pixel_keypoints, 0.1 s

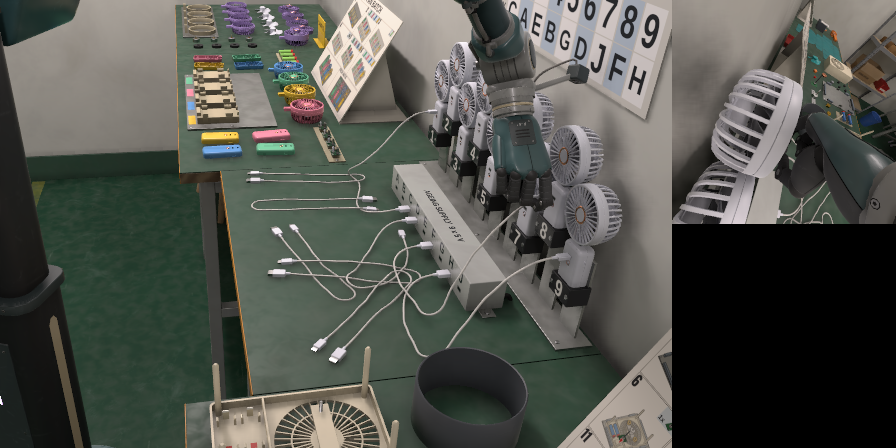R 289 -25 1015, 8 81 57, 5 57 -82, 0, tips 17 38 107, 22 51 108, 7 45 62, -11 43 56, -22 42 51. Base. Camera 1470, 4 -86 -51

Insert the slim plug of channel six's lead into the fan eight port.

R698367501689467501693478501t502508496i499493495m500500500r500500500l500500500
